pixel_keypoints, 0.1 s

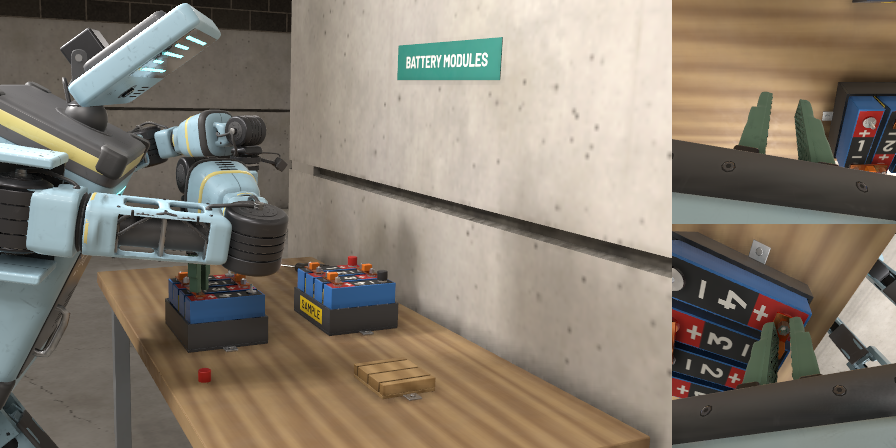R -259 115 1454, -4 98 18, -46 14 -87, 13. L -210 -5 1766, -3 98 17, 19 17 -97, 23. Base. Camera 495, 3 -98 -17

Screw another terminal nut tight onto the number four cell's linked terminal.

R363469493370559497356566490 L424428511427507513419503509 B500500500
